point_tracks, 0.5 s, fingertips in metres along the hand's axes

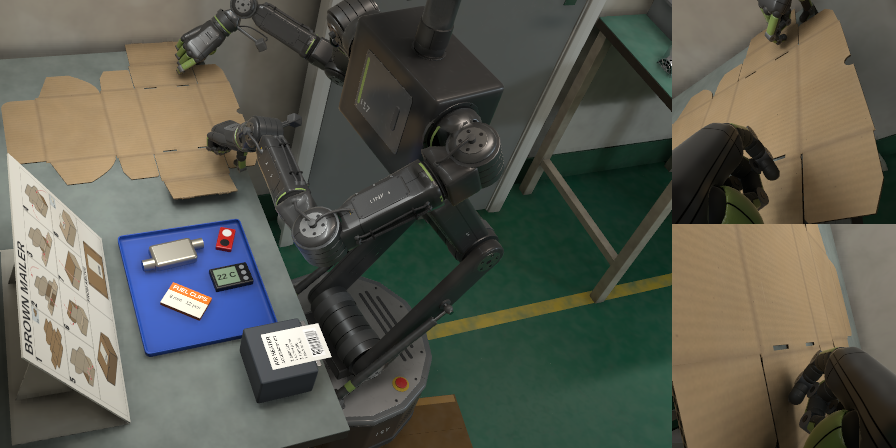R -382 -400 2046, -57 40 71, -50 52 -69, 26, tips 17 19 106, 16 75 108, 6 44 74, -10 40 66, -22 39 60. L -246 -152 1822, -24 59 77, 60 71 -35, 26, tips 16 -19 106, 16 -76 108, 6 -43 74, -10 -40 66, -21 -39 60. Base. Camera 2112, 19 -65 -73
0: (207.9, 41.0, 1.960)
1: (191.9, 63.9, 2.061)
2: (180.8, 70.8, 2.030)
3 thumb: (0.017, 0.019, 0.106)
4 index: (0.016, 0.075, 0.108)
5 middle: (0.006, 0.044, 0.074)
6 ring: (-0.010, 0.040, 0.066)
7 little: (-0.022, 0.039, 0.060)
10: (235.3, 120.5, 1.729)
11: (233.2, 163.5, 1.814)
12: (222.0, 149.7, 1.830)
13 thumb: (0.016, -0.019, 0.106)
14 index: (0.016, -0.076, 0.108)
15 middle: (0.006, -0.043, 0.074)
16 ring: (-0.010, -0.040, 0.066)
17 little: (-0.021, -0.039, 0.060)
base: (0.000, 0.000, 0.000)

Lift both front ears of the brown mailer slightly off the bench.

0: (208.0, 42.5, 1.963)
1: (192.2, 65.6, 2.064)
2: (180.8, 72.5, 2.032)
3 thumb: (0.019, 0.018, 0.107)
6 ring: (-0.010, 0.041, 0.066)
7 little: (-0.021, 0.039, 0.060)
10: (235.8, 127.1, 1.748)
11: (233.7, 169.3, 1.833)
12: (222.8, 155.6, 1.849)
13 thumb: (0.017, -0.019, 0.106)
15 middle: (0.006, -0.043, 0.075)
17 little: (-0.021, -0.039, 0.059)
